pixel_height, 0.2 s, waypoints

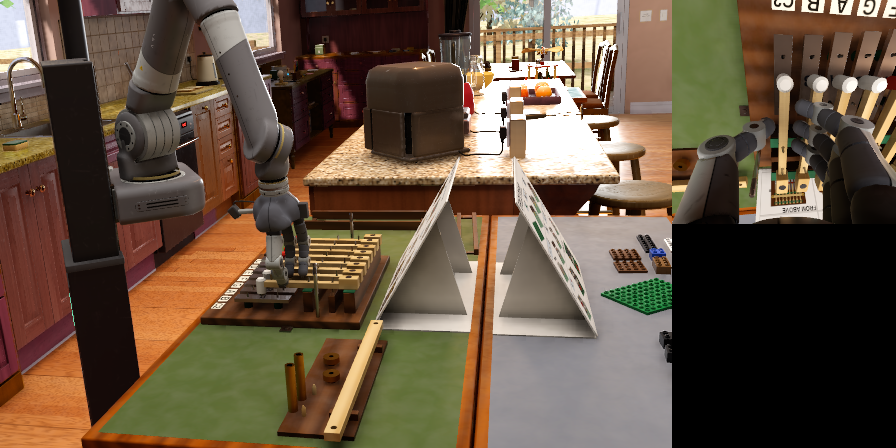R -136 527 1505, 4 100 8, 23 -9 97, 24, tips 0 -24 176, 30 23 179, 0 23 179, -30 22 178. Base. Camera 627, -2 27 96, 100 6 0

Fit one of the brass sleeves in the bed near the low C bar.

R280259132500508500501t500499500i500500500m500501500 B500500500
